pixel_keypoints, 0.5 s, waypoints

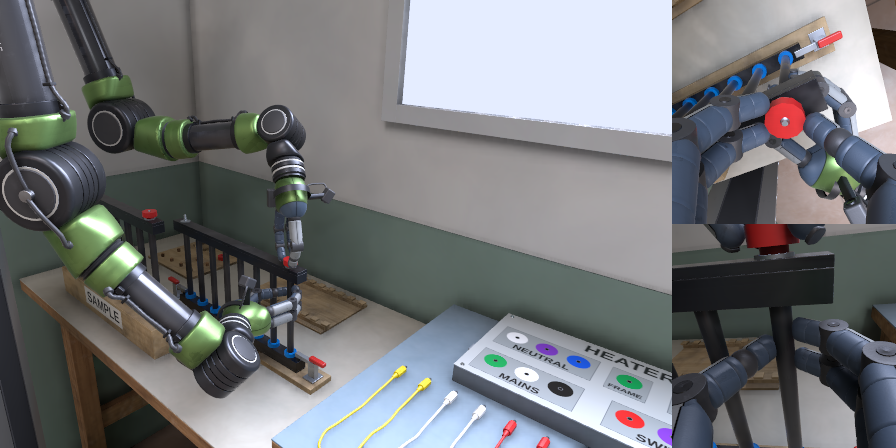R -92 135 934, 57 -26 78, 82 22 -53, 8, tips 0 -12 145, 12 12 146, -12 12 145. L -86 61 914, -4 94 34, 32 34 -89, 22, tips 0 22 144, 12 -18 146, -12 -17 146. Base. Camera 619, 3 -94 -34

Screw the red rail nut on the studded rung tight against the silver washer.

R407643500447601498455606502t500521490i500483492m500481491 L454456500461552508447543490t500499500i500500500m500501499 B500500500
